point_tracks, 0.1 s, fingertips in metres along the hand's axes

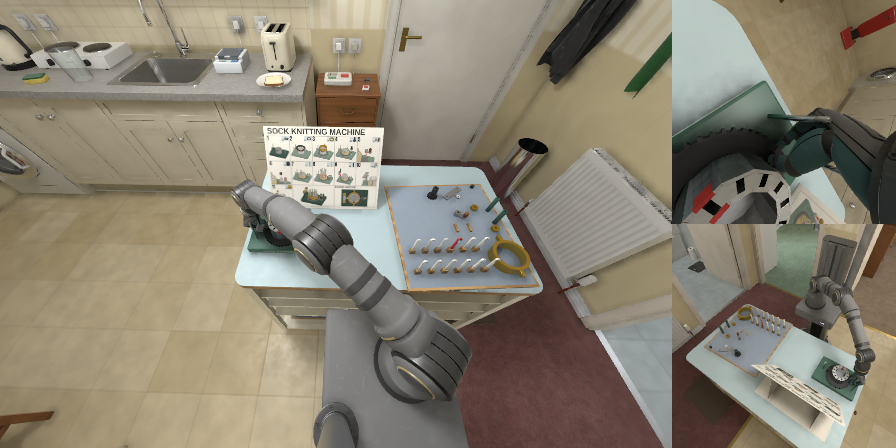R -253 8 795, 42 29 86, -90 20 38, 4, tips 13 28 104, 13 50 105, 6 38 53. Base. Camera 697, 0 -58 -81
0: (236.8, 214.3, 0.692)
1: (266.5, 224.7, 0.790)
2: (261.2, 226.0, 0.799)
3 thumb: (0.013, 0.028, 0.104)
4 index: (0.013, 0.050, 0.105)
5 middle: (0.006, 0.038, 0.053)
base: (0.000, 0.000, 0.000)

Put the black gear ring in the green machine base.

0: (236.7, 214.3, 0.691)
1: (266.1, 224.8, 0.790)
2: (261.5, 226.0, 0.798)
3 thumb: (0.014, 0.028, 0.104)
4 index: (0.013, 0.049, 0.105)
5 middle: (0.005, 0.038, 0.053)
